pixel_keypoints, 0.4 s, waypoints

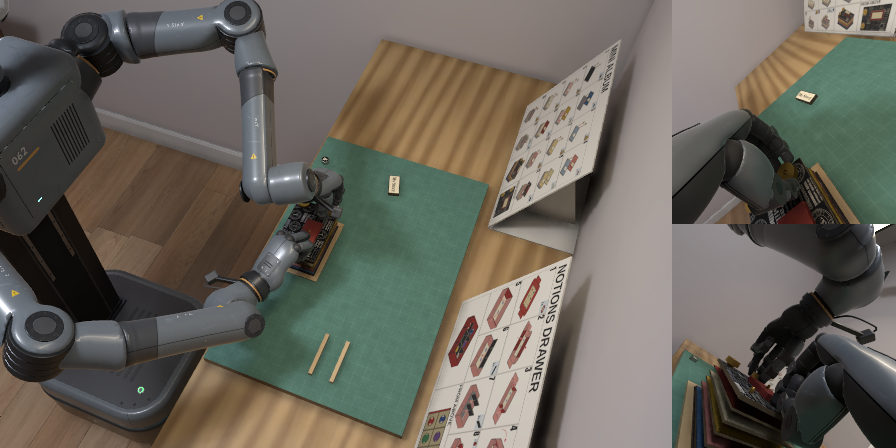R -70 41 1348, 54 -14 83, 40 -83 -40, 0, tips 23 44 80, 23 37 118, 6 44 75, -13 41 66. L -17 -32 1397, 0 58 82, -44 73 -52, 17, tips 17 -31 123, 25 -65 124, 6 -64 124, -13 -40 61. Base. Camera 1205, 0 -59 -81

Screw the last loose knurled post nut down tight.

R430540504463533504469518503t500500500i501508504m500500500r500500500 L492421501487477506496473496t501490497i500506498m500504499r500499497
